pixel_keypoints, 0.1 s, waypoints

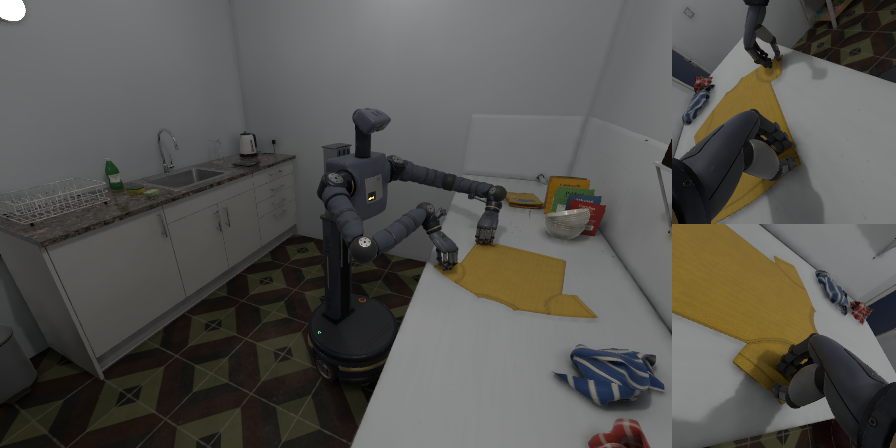R 424 157 1176, 2 92 40, 63 30 -72, 19, tips 14 28 124, 21 62 125, 4 61 125, -12 61 122, -28 63 109. L 643 75 1351, 2 91 40, 60 -33 73, 14, tips 15 -31 125, 21 -59 126, 4 -61 125, -12 -61 122, -28 -63 109. Base. Camera 1525, -1 -91 -41

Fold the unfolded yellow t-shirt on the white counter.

R612519499606559495612563502t501505500i500493500m500493500r500492500l500493500 L647488500642523497641527504t500493500i500510499m500507500r500507500l500507500
